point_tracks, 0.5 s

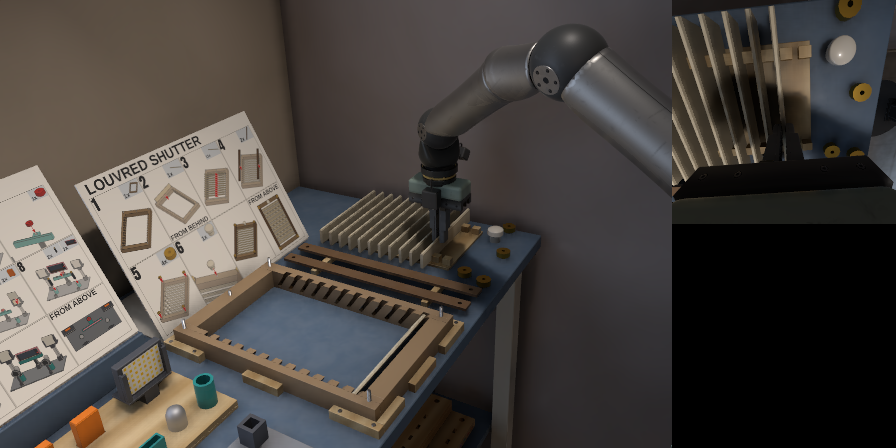R 207 22 1296, 8 89 45, 83 19 -53, 5. Base. Camera 1459, -8 -89 -45
0: (438.4, 178.6, 1.242)
1: (433.3, 232.8, 1.303)
2: (444.9, 235.4, 1.289)
base: (0.000, 0.000, 0.000)

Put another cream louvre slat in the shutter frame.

0: (439.3, 163.8, 1.221)
1: (434.0, 219.0, 1.283)
2: (443.3, 221.2, 1.273)
